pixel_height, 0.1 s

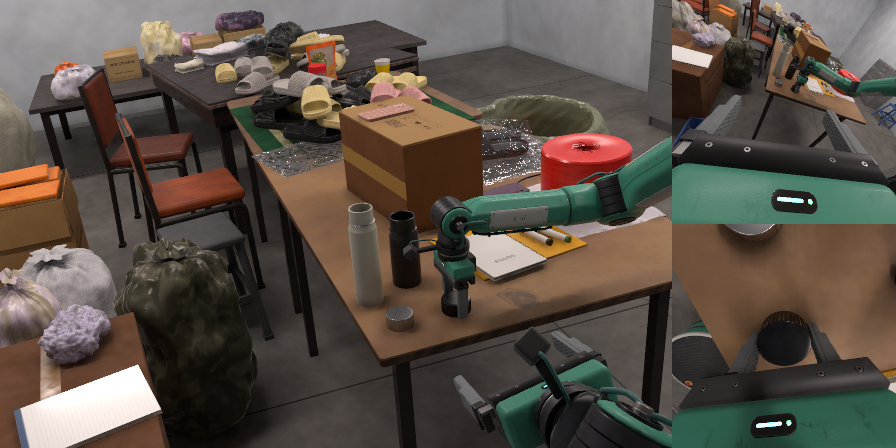R 166 855 1365, 0 100 0, -27 0 96, 62. L 140 503 667, -20 23 95, 94 -21 25, 110. Camera 870, -5 42 91, 99 11 0

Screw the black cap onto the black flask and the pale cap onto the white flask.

R454298027502500503491 L512364367500500500500
